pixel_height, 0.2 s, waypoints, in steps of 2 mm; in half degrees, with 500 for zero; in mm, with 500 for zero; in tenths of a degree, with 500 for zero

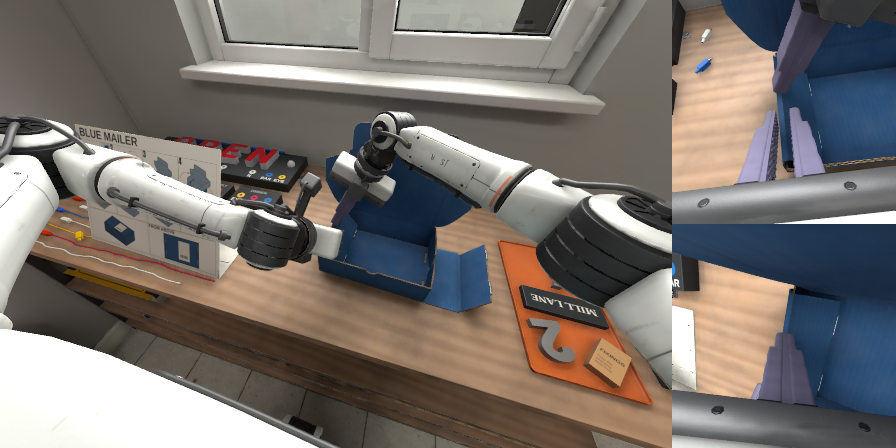R 3 409 424, -37 92 13, 87 39 -30, 0. L -21 397 363, 24 70 67, 94 0 -33, 15. Base. Camera 1276, 0 71 70, 100 0 0

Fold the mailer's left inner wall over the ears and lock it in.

R337220430499500499500 L326232440500500500500 B500500500
